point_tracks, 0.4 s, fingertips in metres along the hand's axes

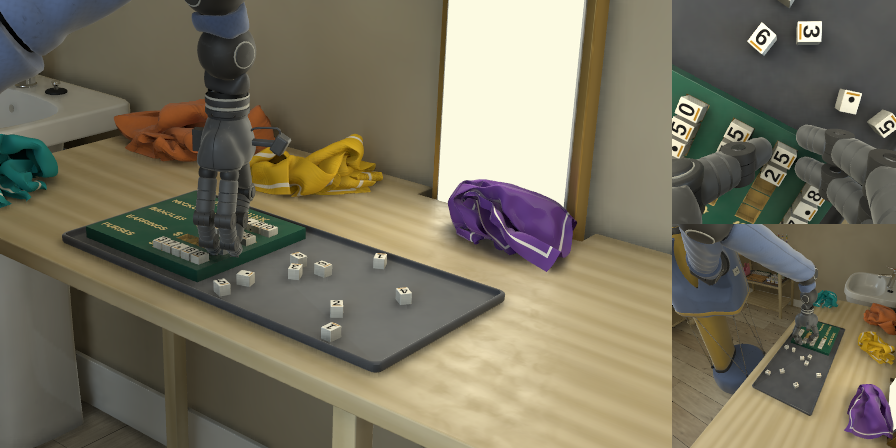R -149 17 1565, -2 93 37, -27 35 -90, 20, tips 0 -22 176, 15 20 177, -15 21 179. Base. Camera 629, 2 -93 -36
0: (227.3, 153.5, 1.520)
1: (233.4, 230.3, 1.582)
2: (223.4, 240.5, 1.547)
3 thumb: (0.000, -0.022, 0.176)
4 index: (0.015, 0.020, 0.177)
5 middle: (-0.015, 0.021, 0.179)
base: (0.000, 0.000, 0.000)

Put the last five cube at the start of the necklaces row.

0: (227.3, 148.4, 1.518)
1: (233.7, 225.3, 1.580)
2: (223.2, 235.9, 1.543)
3 thumb: (0.000, -0.023, 0.176)
4 index: (0.015, 0.022, 0.178)
5 middle: (-0.015, 0.021, 0.178)
